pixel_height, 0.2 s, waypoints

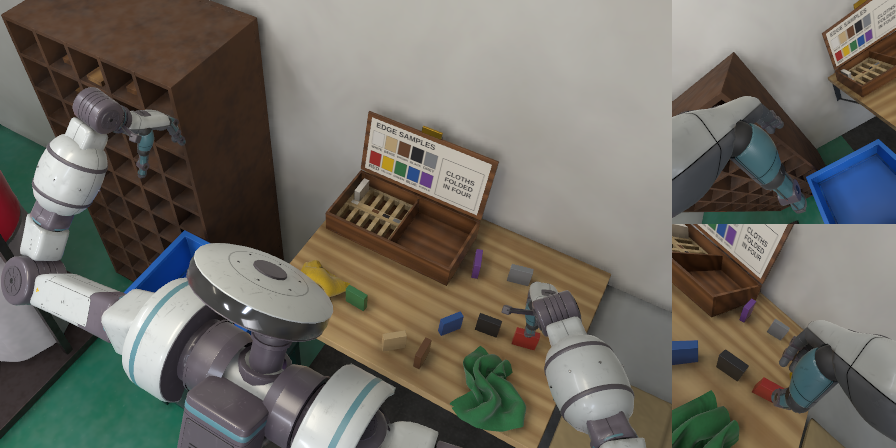R 477 1410 866, 0 100 1, 32 -1 95, 44, tips 21 26 153, 30 90 154, 5 91 154. L -461 1187 1230, 0 100 0, -52 0 -85, 119, tips 21 14 152, 30 -130 154, 6 -130 154. Base. Camera 1524, 0 77 64, 100 1 0

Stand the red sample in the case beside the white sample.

R530322105500500500501t500500500i500499500m500500500 L160154336 B499500500
